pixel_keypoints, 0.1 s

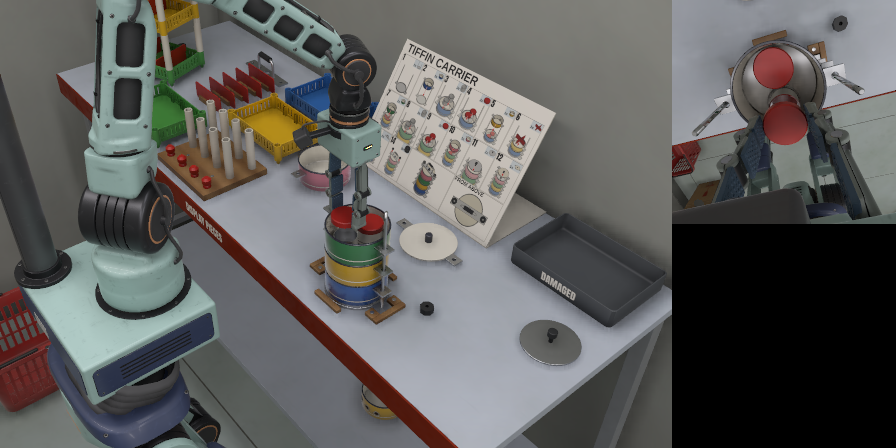R 20 -27 1314, -1 77 63, 62 50 -60, 49. Base. Camera 1011, 0 -78 -63

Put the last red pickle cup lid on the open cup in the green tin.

R511400506500471504521496508 B500500500
